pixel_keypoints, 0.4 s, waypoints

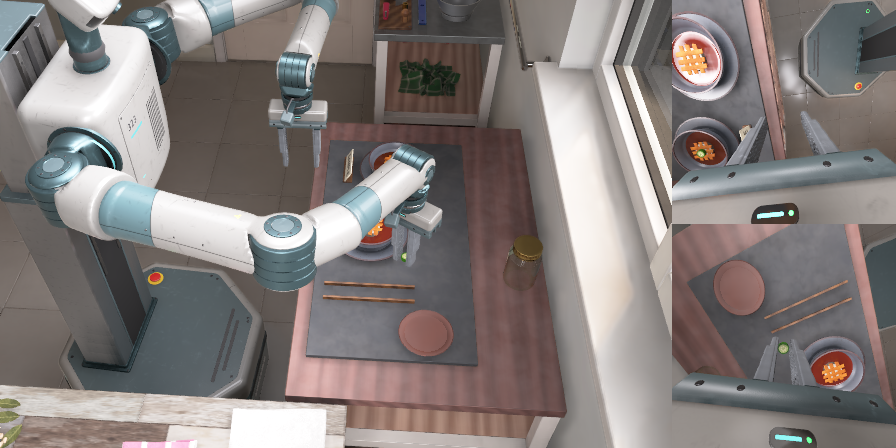R 145 69 1487, 2 67 74, -81 -43 41, 21. L -84 -153 1677, 1 67 74, -100 -4 5, 62. Base. Camera 1255, -1 -67 -74

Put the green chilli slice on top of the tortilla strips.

R544443549548504548536494546 L462346500 B500500500
